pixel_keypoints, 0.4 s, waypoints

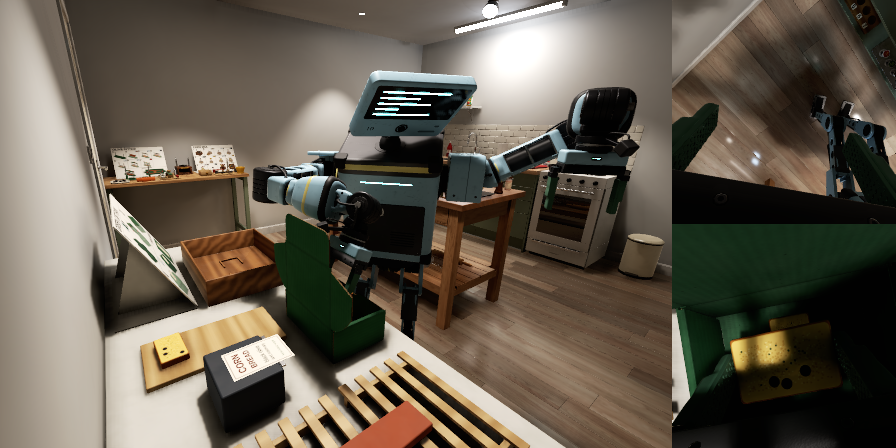R -7 157 757, -36 93 3, -60 -25 76, 83. L 546 -40 708, -1 95 30, -96 -9 27, 110. Base. Camera 488, 1 -95 -30

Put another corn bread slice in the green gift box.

R510555518504638523482610514 L754390500 B500500500
